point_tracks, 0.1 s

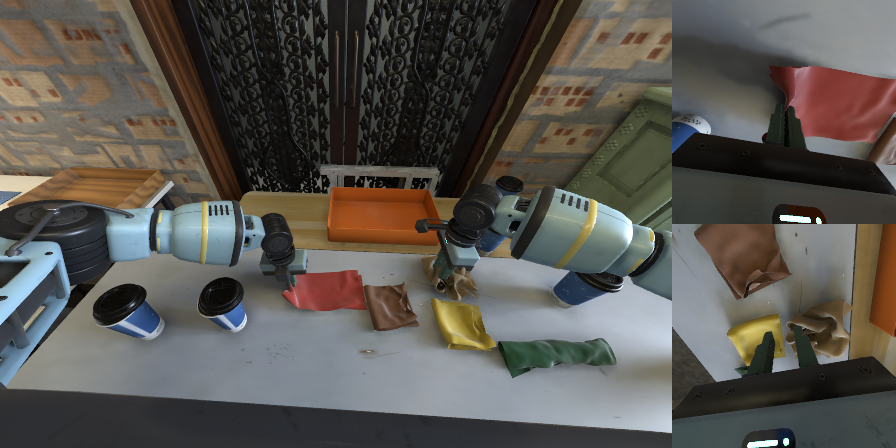R 273 115 578, 0 71 70, 6 -70 71, 28. L -128 168 647, 4 71 71, 100 -3 -2, 3. Base. Head 3 45. Camera 630, 0 -71 -71
0: (458.9, 236.6, 0.493)
1: (443.3, 275.6, 0.561)
2: (438.3, 260.0, 0.595)
10: (281.8, 256.2, 0.562)
11: (294.4, 281.1, 0.646)
12: (286.6, 281.3, 0.647)
base: (0.000, 0.000, 0.000)
head: (0.054, 0.786)

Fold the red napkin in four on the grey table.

0: (458.9, 236.7, 0.494)
1: (443.3, 275.7, 0.561)
2: (438.2, 260.1, 0.595)
10: (281.8, 256.4, 0.562)
11: (294.0, 281.3, 0.647)
12: (287.1, 281.5, 0.647)
